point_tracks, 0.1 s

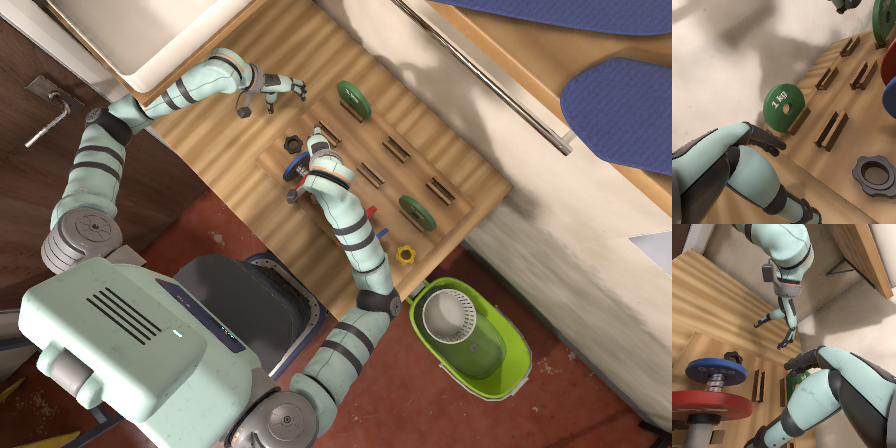R -34 -145 902, 7 12 99, -23 -97 13, 81, tips 13 -10 103, 18 90 104, 3 90 105. L -123 -302 1023, 10 27 96, -91 40 -2, 74, tips 13 4 105, 17 -82 106, 3 -83 105. Base. Camera 1067, -1 -14 -99
0: (312.8, 140.1, 0.783)
1: (324.7, 179.0, 0.896)
2: (314.5, 135.9, 0.909)
3: (0.013, -0.010, 0.103)
4: (0.018, 0.090, 0.104)
5: (0.003, 0.090, 0.105)
10: (274.4, 72.7, 0.908)
11: (268.7, 109.9, 1.023)
12: (303.3, 94.9, 1.024)
13: (0.013, 0.004, 0.105)
14: (0.017, -0.082, 0.106)
15: (0.003, -0.083, 0.105)
base: (0.000, 0.000, 0.000)

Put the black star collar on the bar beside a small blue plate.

0: (302.8, 126.7, 0.789)
1: (312.8, 167.4, 0.902)
2: (307.4, 123.9, 0.914)
3: (0.013, -0.011, 0.103)
4: (0.018, 0.090, 0.103)
10: (273.8, 64.9, 0.915)
11: (270.1, 105.2, 1.028)
12: (301.9, 85.6, 1.033)
